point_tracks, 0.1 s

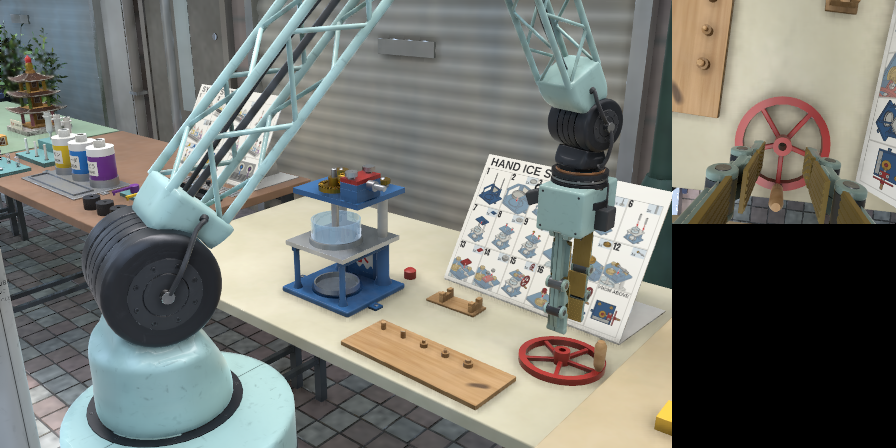R 403 155 1248, 2 94 34, 71 -26 66, 48. Base. Camera 686, -3 -94 -35
0: (571.4, 248.0, 1.207)
1: (555.5, 318.3, 1.226)
2: (574.7, 305.0, 1.271)
base: (0.000, 0.000, 0.000)

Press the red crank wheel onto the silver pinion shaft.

0: (570.0, 263.9, 1.216)
1: (554.4, 333.5, 1.235)
2: (573.3, 319.7, 1.280)
